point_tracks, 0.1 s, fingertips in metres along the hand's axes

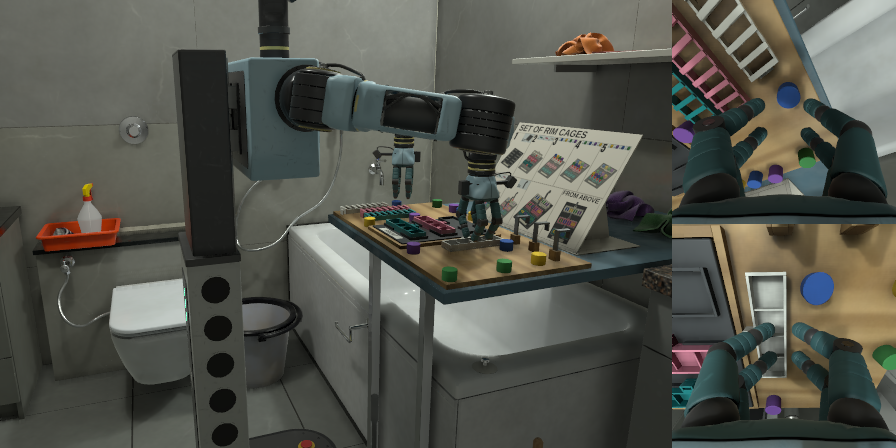R 321 20 1213, 1 97 25, 34 24 -91, 17, tips 19 -17 131, 19 16 131, -19 17 131, -19 -16 131. L 200 -96 1598, 0 97 25, 19 -24 95, 39, tips 19 28 131, 19 -27 131, -19 -27 131, -19 28 131. Base. Camera 380, 0 -97 -26
0: (479.8, 179.6, 1.182)
1: (471.9, 229.8, 1.229)
2: (481.2, 233.8, 1.196)
3 thumb: (0.019, -0.017, 0.131)
4 index: (0.019, 0.016, 0.131)
5 middle: (-0.019, 0.017, 0.131)
6 ring: (-0.019, -0.016, 0.131)
10: (402.8, 150.8, 1.568)
11: (402.4, 189.2, 1.626)
12: (400.9, 192.9, 1.570)
13 thumb: (0.019, 0.028, 0.131)
14 index: (0.019, -0.027, 0.131)
15 middle: (-0.019, -0.027, 0.131)
16 ring: (-0.019, 0.028, 0.131)
base: (0.000, 0.000, 0.000)

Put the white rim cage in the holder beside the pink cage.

0: (479.9, 179.8, 1.182)
1: (471.9, 229.9, 1.230)
2: (481.4, 234.0, 1.196)
5 middle: (-0.019, 0.016, 0.131)
10: (402.5, 152.6, 1.574)
11: (401.9, 190.7, 1.633)
12: (400.7, 194.6, 1.576)
14 index: (0.019, -0.028, 0.131)
15 middle: (-0.019, -0.028, 0.131)
